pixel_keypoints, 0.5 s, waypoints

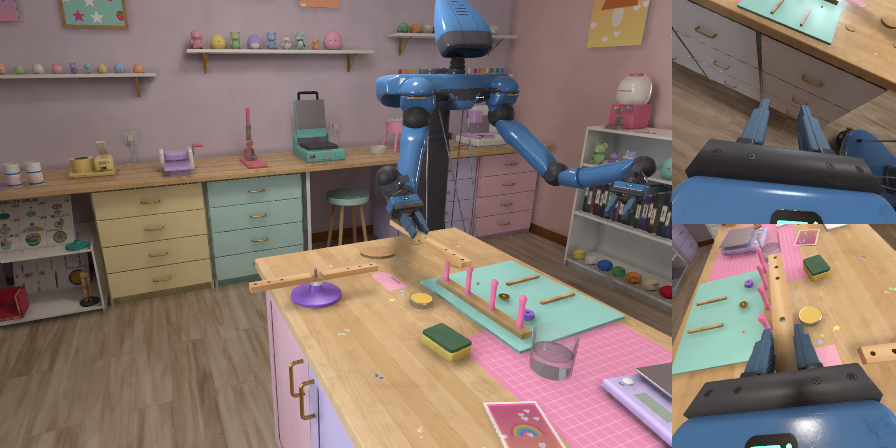R 238 22 1286, 33 75 -57, -92 13 -36, 29. L 938 -37 1501, -62 73 -29, -64 -25 73, 40. Base. Camera 594, -1 -95 -33

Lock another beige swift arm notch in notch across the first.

R529465505547509501541511509 L792445500 B500498500
